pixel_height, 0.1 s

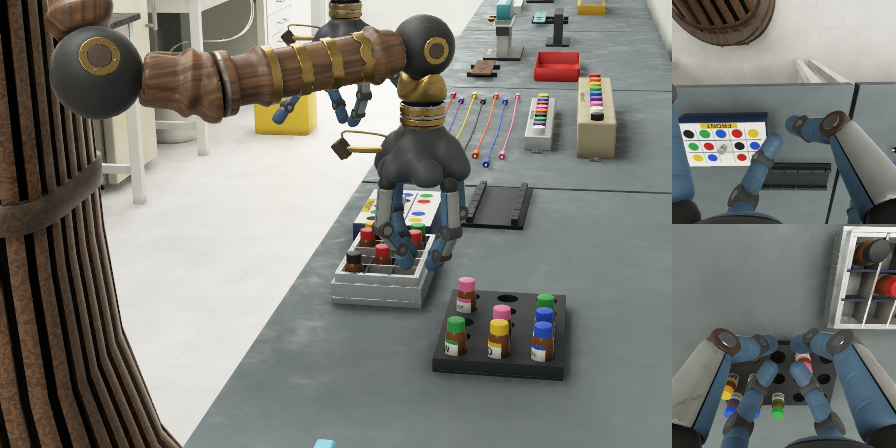R 105 512 1440, -1 100 0, 83 0 56, 29, tips 0 -24 179, 24 0 179, 0 24 178, -24 0 179. L 13 452 2036, 1 100 0, -53 0 85, 12, tips 0 16 179, 146 0 158, 0 -16 179, -146 0 158. Camera 625, -1 31 95, 100 2 0

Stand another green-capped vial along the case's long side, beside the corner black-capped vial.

R434265112500500499499t500501499i500500500m500500500r500500500 L347115173500500500499t500500500i500500500m500500500r500500500
